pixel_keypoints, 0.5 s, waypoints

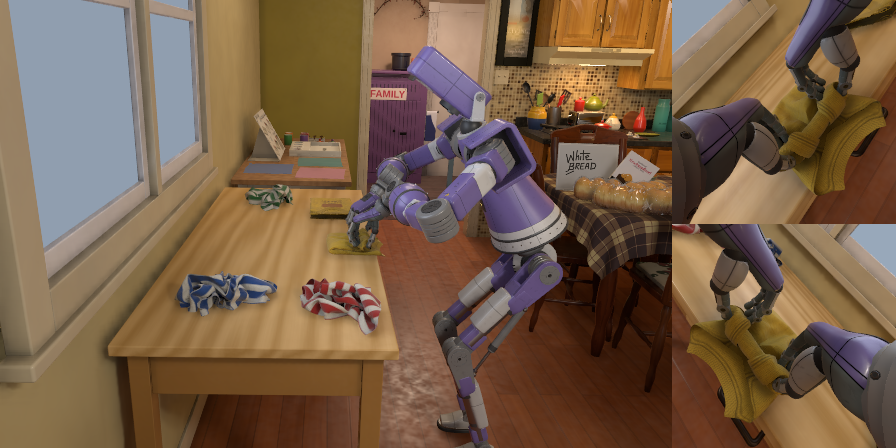R 89 26 1953, -9 95 30, -90 5 -44, 20, tips 15 29 124, 21 64 125, 4 65 125, -13 64 122. L 90 62 1837, -10 95 30, 91 20 -36, 22, tips 14 -28 125, 21 -65 125, 4 -65 125, -12 -66 122. Base. Camera 1450, 2 -95 -30

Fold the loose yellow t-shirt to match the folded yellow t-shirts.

R521459498528506500514510497t500492500i500508500m500509500r500510500 L522473499531527498515524501t501506500i500494500m500494501r500493500 B500500500
